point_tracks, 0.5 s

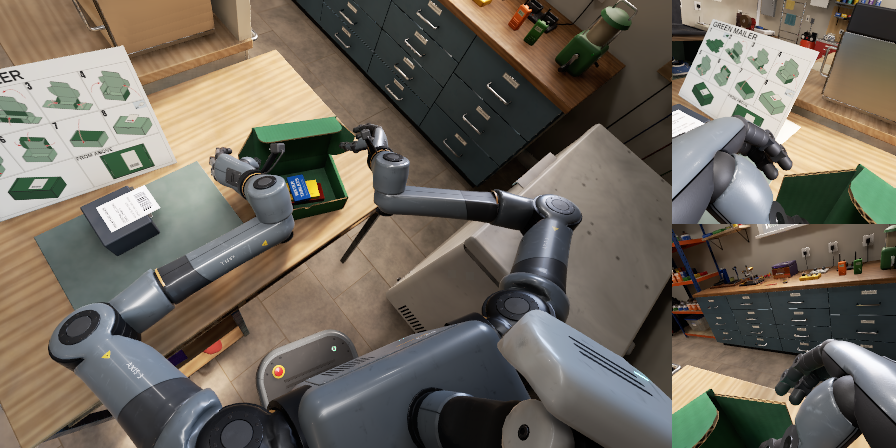R 43 -227 857, -70 -20 69, 63 -63 46, 47, tips 17 15 124, 26 77 124, 6 79 125, -15 78 121. L -227 -157 767, -2 -38 93, 98 19 10, 50, tips 17 -14 124, 27 -79 125, 6 -81 124, -16 -80 121. Base. Camera 1645, 20 -40 -89
0: (387.3, 139.0, 0.775)
1: (343.2, 144.6, 0.842)
2: (358.4, 131.9, 0.872)
3: (0.017, 0.015, 0.124)
4: (0.026, 0.077, 0.124)
5: (0.006, 0.079, 0.125)
6: (-0.015, 0.078, 0.121)
10: (225.5, 168.6, 0.656)
11: (254.8, 160.6, 0.771)
12: (225.6, 154.5, 0.764)
13: (0.017, -0.014, 0.124)
14: (0.027, -0.079, 0.125)
15: (0.006, -0.081, 0.124)
16: (-0.016, -0.080, 0.121)
base: (0.000, 0.000, 0.000)

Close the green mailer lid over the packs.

0: (414.9, 132.4, 0.790)
1: (368.3, 149.4, 0.845)
2: (375.0, 126.3, 0.870)
3: (0.017, 0.010, 0.124)
4: (0.027, 0.083, 0.125)
5: (0.006, 0.084, 0.125)
6: (-0.016, 0.083, 0.121)
10: (185.8, 174.8, 0.625)
11: (232.7, 175.5, 0.737)
12: (206.1, 155.3, 0.735)
13: (0.017, -0.010, 0.124)
14: (0.026, -0.083, 0.124)
15: (0.006, -0.083, 0.125)
16: (-0.015, -0.082, 0.121)
